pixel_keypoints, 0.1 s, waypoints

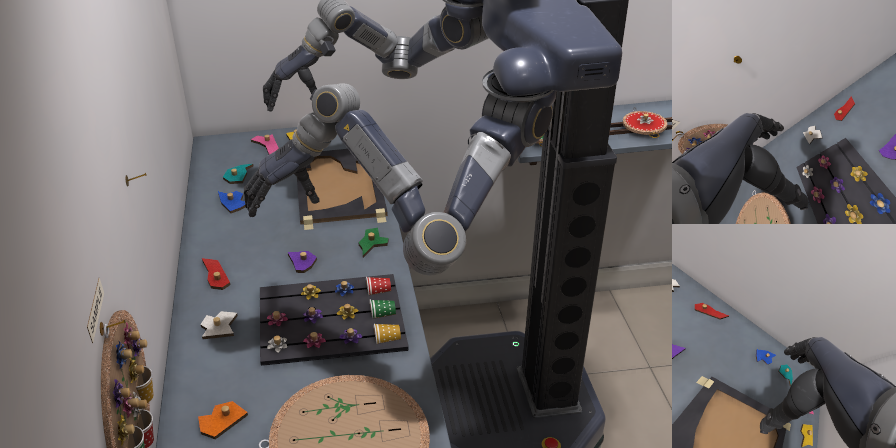R -98 -286 1967, 7 80 59, -99 10 -2, 96, tips 15 -12 123, 21 106 124, 4 106 125, -13 107 122, -28 104 102. L -100 -44 1586, 7 80 60, 99 -10 2, 96, tips 15 12 123, 21 -106 124, 4 -106 125, -13 -107 122, -28 -104 102. Base. Camera 1992, -6 -80 -59

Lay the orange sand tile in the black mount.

R454248500482315500434321500 L441383500478459500418468500 B509506501
